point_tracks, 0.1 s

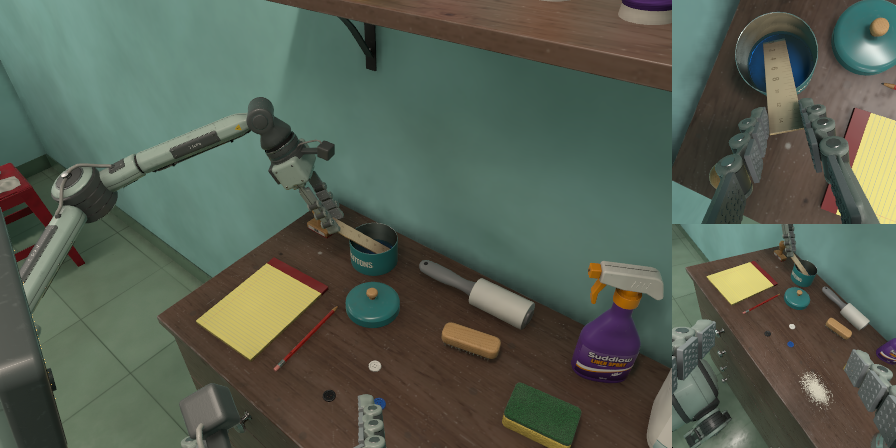R -37 164 454, 7 -13 99, 99 -12 -8, 116. L -7 -13 1028, 50 71 49, -16 63 -76, 31. Camera 743, -8 -77 -63
0: (264.1, 503.5, 0.335)
1: (215.2, 419.6, 0.459)
2: (370.1, 405.3, 0.448)
10: (298.4, 169.6, 0.969)
11: (329.1, 224.7, 1.008)
12: (333.4, 208.6, 1.047)

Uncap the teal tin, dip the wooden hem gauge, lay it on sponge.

0: (263.9, 503.8, 0.335)
1: (215.1, 419.7, 0.459)
2: (370.0, 405.4, 0.448)
10: (290.9, 159.8, 0.958)
11: (323.0, 213.4, 1.003)
12: (326.1, 202.4, 1.030)
